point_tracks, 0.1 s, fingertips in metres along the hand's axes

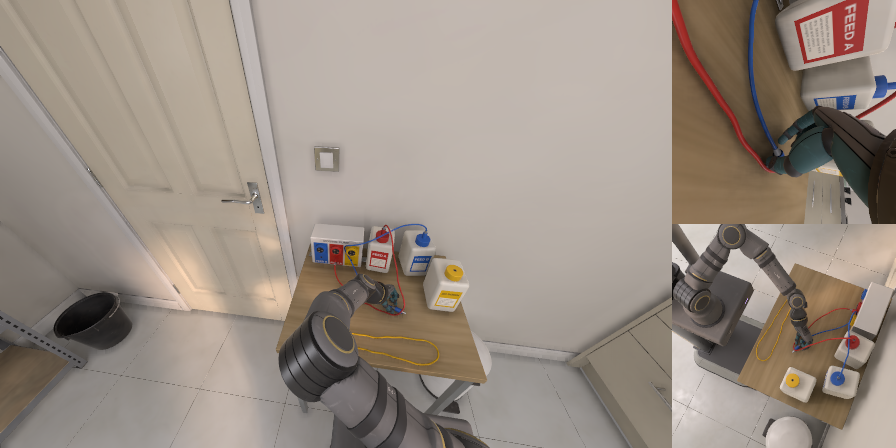R 193 278 755, 43 84 34, 51 -53 67, 13, tips 13 22 105, 13 57 105, 6 37 62. Base. Camera 699, 0 -78 -62
0: (379.6, 278.7, 0.714)
1: (390.7, 309.4, 0.744)
2: (394.0, 301.8, 0.766)
3 thumb: (0.013, 0.022, 0.105)
4 index: (0.013, 0.057, 0.105)
5 middle: (0.006, 0.037, 0.062)
base: (0.000, 0.000, 0.000)

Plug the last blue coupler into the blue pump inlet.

0: (383.5, 280.4, 0.709)
1: (394.5, 311.2, 0.739)
2: (397.7, 303.4, 0.761)
3 thumb: (0.013, 0.021, 0.105)
